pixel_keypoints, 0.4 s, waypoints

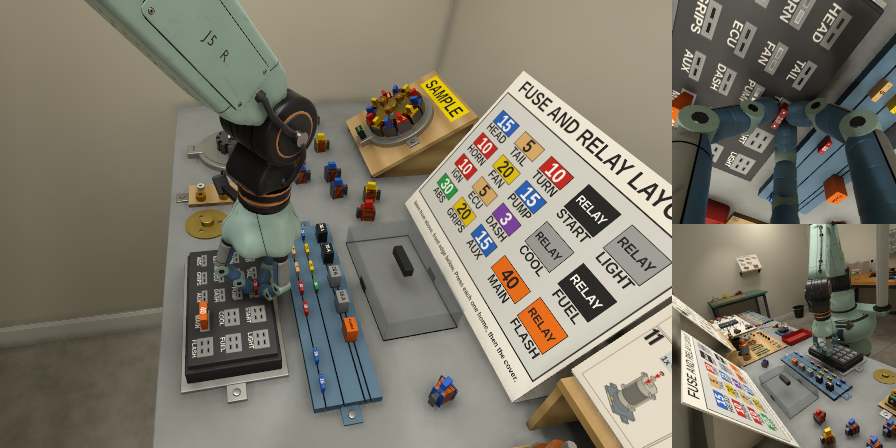R -106 83 599, -16 75 64, 96 -3 27, 6, tips 0 -14 144, 7 6 144, -8 6 144. Base. Camera 520, 9 -74 -66

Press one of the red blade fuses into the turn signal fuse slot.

R426474478410578480433576482t500500500i502501501m500500500
